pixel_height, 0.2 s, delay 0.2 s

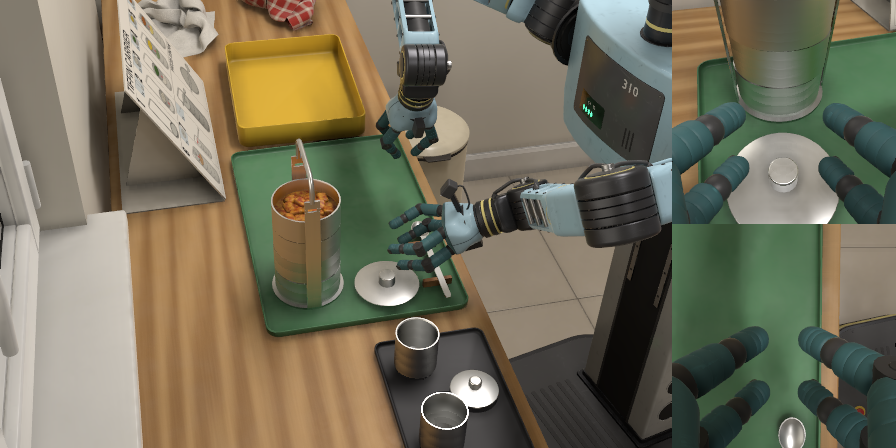R 120 1011 1410, -8 93 35, 98 0 21, 16, tips 19 -16 131, 19 16 131, -19 16 131, -19 -17 132. L 106 1049 1182, -90 42 7, 7 0 100, 43, tips 19 30 131, 19 -30 131, -19 -30 131, -19 30 132. Base. Camera 1151, 0 65 76, 100 0 0

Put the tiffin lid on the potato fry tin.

R403142139500500500499i500500500m500500500r500500500 L397248090500500500480t500489497i500516496m500517496r500483496 B500500500
